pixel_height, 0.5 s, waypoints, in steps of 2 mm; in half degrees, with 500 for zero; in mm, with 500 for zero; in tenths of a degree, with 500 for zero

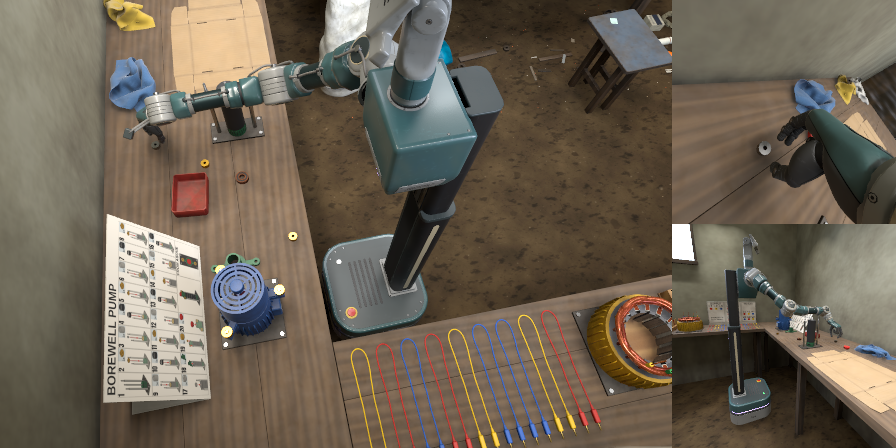R -526 1179 863, 1 100 0, -72 0 69, 35, tips 15 22 124, 23 72 126, 6 72 125, -10 40 66, -22 39 59. Base. Camera 2036, 2 90 43, 100 -3 0

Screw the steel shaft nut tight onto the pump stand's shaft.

R155145405500500500501t500500500i500500500m500500500r500500500l500500500 B500500500
